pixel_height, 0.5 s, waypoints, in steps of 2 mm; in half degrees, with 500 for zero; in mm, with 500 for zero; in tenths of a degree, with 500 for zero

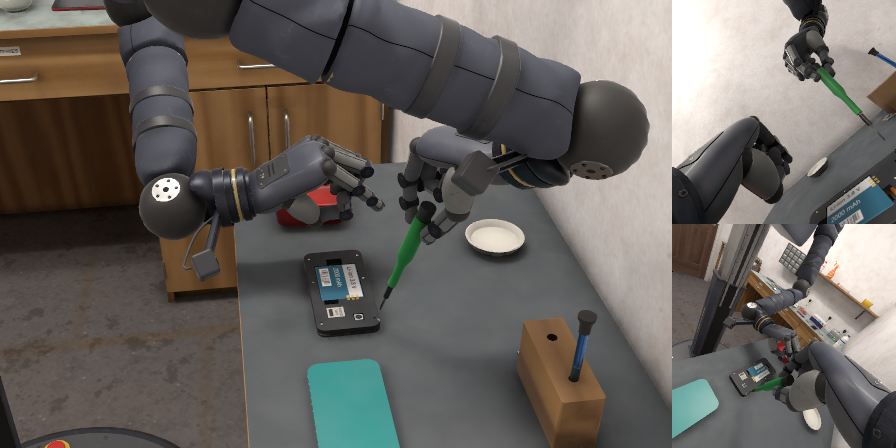R 80 463 695, -22 96 19, -57 -29 77, 2, tips 16 36 124, 16 61 125, 7 45 63, -10 43 56, -22 42 51. L 38 528 832, 85 49 20, -51 86 5, 0, tips 21 -44 81, 17 -48 124, 6 -44 74, -10 -40 66, -23 -38 60. Base. Camera 1489, 0 56 83, 100 1 0

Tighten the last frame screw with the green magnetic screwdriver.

R398213515507413472498t501510497i501490497m500500500r500499500l501499501 L372202481500500500500t500500500i500500501m500500501r500500500l500500500 B500500500
